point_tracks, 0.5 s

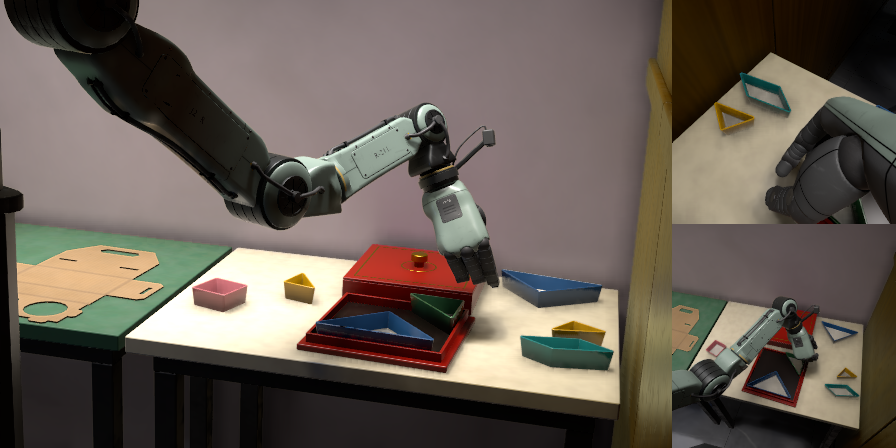R 252 79 1734, 41 71 57, 4 61 -79, 5, tips 20 39 149, 21 73 150, 8 52 89, -13 49 80. Base. Camera 609, 4 -97 -26
0: (463.9, 218.9, 1.665)
1: (488.0, 266.3, 1.744)
2: (490.3, 276.2, 1.724)
3: (0.020, 0.039, 0.149)
4: (0.021, 0.073, 0.150)
5: (0.008, 0.052, 0.089)
6: (-0.013, 0.049, 0.080)
base: (0.000, 0.000, 0.000)

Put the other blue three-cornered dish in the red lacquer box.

0: (434.8, 210.5, 1.710)
1: (455.8, 256.0, 1.793)
2: (458.9, 265.8, 1.774)
3: (0.019, 0.038, 0.148)
base: (0.000, 0.000, -0.080)
